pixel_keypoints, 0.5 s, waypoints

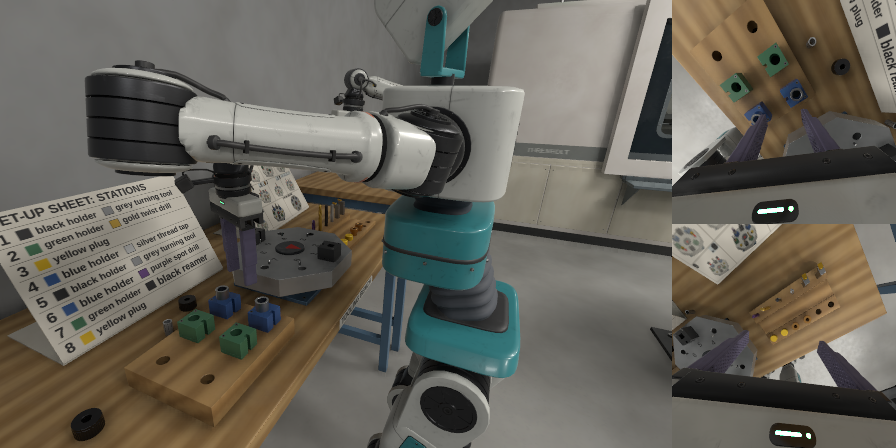R 37 -199 1124, -9 94 33, 90 -7 44, 128. L -193 97 694, -1 93 36, -66 -27 70, 64. Base. Camera 472, 2 -94 -35

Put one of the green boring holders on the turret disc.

R514353500490409500529409500 L350536412342614399375631435 B500500500
